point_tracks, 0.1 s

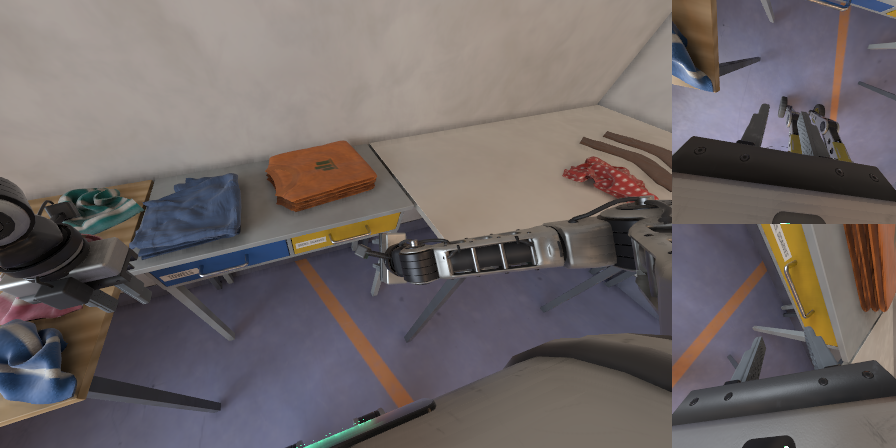R 111 80 620, -18 4 98, -2 -100 4, 54. L -343 124 378, 0 66 75, 96 -22 19, 40. Base. Head -17 49. Camera 1347, 0 -66 -75
0: (396.1, 257.5, 0.502)
1: (376.8, 266.5, 0.619)
2: (376.1, 238.9, 0.622)
10: (59.4, 259.1, 0.288)
11: (145.7, 293.5, 0.384)
12: (104.4, 303.7, 0.372)
base: (0.000, 0.000, 0.000)
head: (-0.299, 0.848)

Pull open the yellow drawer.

0: (390.6, 263.2, 0.530)
1: (372.5, 265.9, 0.651)
2: (371.5, 239.4, 0.644)
10: (59.4, 259.0, 0.288)
11: (145.7, 293.4, 0.384)
12: (104.4, 303.7, 0.373)
head: (-0.297, 0.848)
